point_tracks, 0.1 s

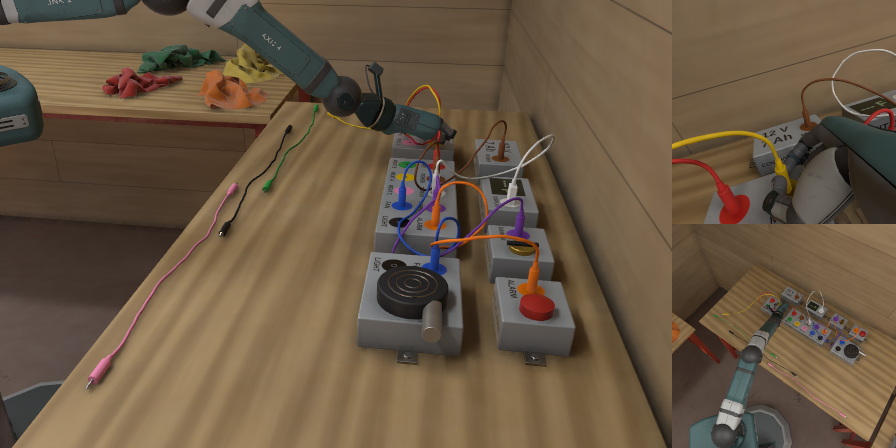R 210 -180 1259, 50 20 84, 79 28 -54, 0, tips 21 37 106, 18 59 108, 7 45 63. Base. Camera 481, 0 -89 -46
0: (414.2, 115.1, 1.158)
1: (433.0, 134.3, 1.265)
2: (441.6, 136.3, 1.254)
3: (0.021, 0.037, 0.106)
4: (0.018, 0.059, 0.108)
5: (0.007, 0.045, 0.063)
base: (0.000, 0.000, 0.000)

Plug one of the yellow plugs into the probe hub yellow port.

0: (413.6, 118.4, 1.162)
1: (432.2, 137.5, 1.268)
2: (440.8, 139.6, 1.257)
3: (0.021, 0.049, 0.099)
4: (0.022, 0.045, 0.100)
5: (0.007, 0.044, 0.064)
